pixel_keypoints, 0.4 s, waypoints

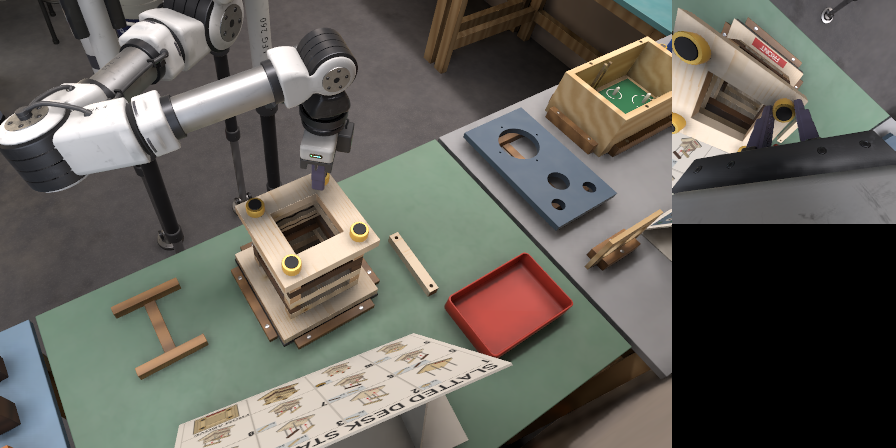R -26 -82 813, -6 55 83, 16 -82 55, 29. Base. Camera 841, 6 -56 -83

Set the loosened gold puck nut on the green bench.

R494328481488416493491404473 B500500500
